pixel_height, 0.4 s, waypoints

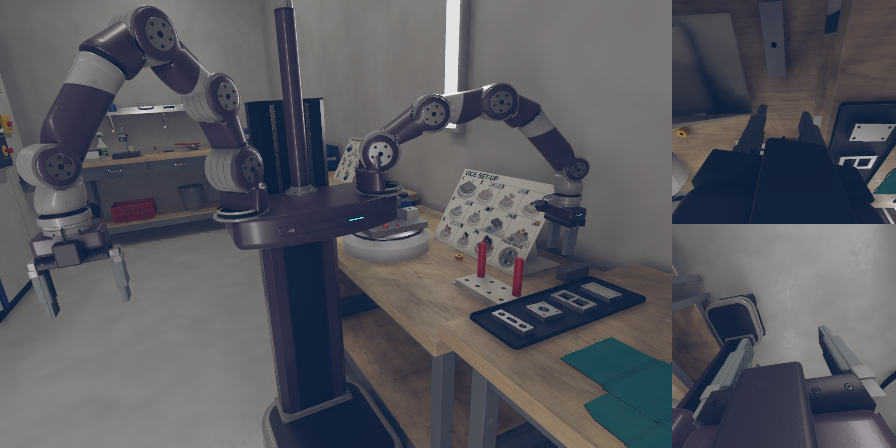R -427 282 553, 0 100 0, -92 0 -39, 94. L 604 418 981, -2 100 0, 17 0 -99, 47. Base. Camera 537, -2 30 95, 100 6 0

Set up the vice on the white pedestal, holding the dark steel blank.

R089299255500500500500 L567259063500472498500 B500500500
